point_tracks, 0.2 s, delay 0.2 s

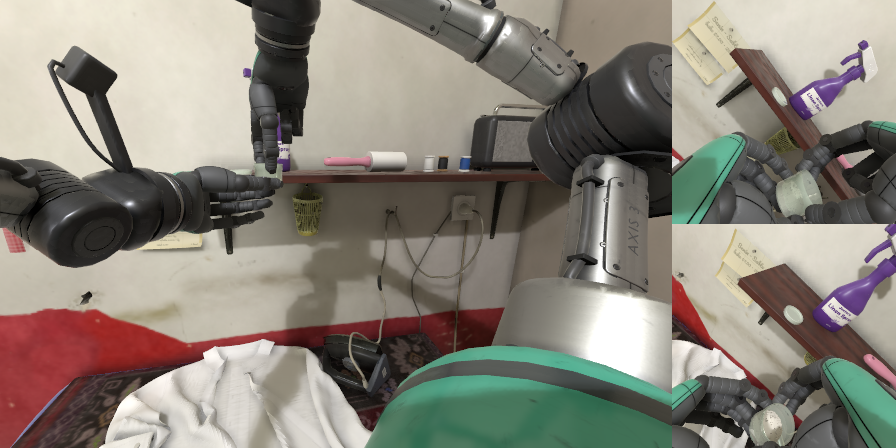R -94 -87 379, -1 97 25, -34 -24 91, 32, tips 15 23 124, 24 70 126, 6 70 125, -10 43 56, -22 42 51. L -100 -56 380, 78 -14 61, 62 6 -78, 19, tips 14 -26 125, 22 -72 126, 4 -48 124, -12 -54 122, -28 -56 109. Camera 40, 1 -97 -25
0: (263.4, 66.1, 0.349)
1: (270.2, 161.8, 0.355)
2: (266.0, 160.6, 0.402)
3: (0.015, 0.023, 0.124)
4: (0.024, 0.070, 0.126)
5: (0.006, 0.070, 0.125)
6: (-0.010, 0.043, 0.056)
7: (-0.022, 0.042, 0.051)
10: (165.3, 188.5, 0.307)
11: (270.3, 182.4, 0.365)
12: (258.6, 183.9, 0.396)
13: (0.014, -0.026, 0.125)
14: (0.022, -0.072, 0.126)
15: (0.004, -0.048, 0.124)
16: (-0.012, -0.054, 0.122)
17: (-0.028, -0.056, 0.109)

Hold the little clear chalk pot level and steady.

0: (263.1, 65.4, 0.348)
1: (270.3, 161.2, 0.353)
2: (265.8, 160.2, 0.403)
3: (0.015, 0.021, 0.124)
4: (0.024, 0.072, 0.126)
5: (0.006, 0.071, 0.125)
7: (-0.021, 0.041, 0.051)
10: (164.9, 188.5, 0.307)
11: (267.4, 182.7, 0.371)
12: (260.4, 183.6, 0.390)
13: (0.016, -0.047, 0.119)
14: (0.021, -0.058, 0.123)
15: (0.004, -0.047, 0.123)
17: (-0.028, -0.057, 0.110)
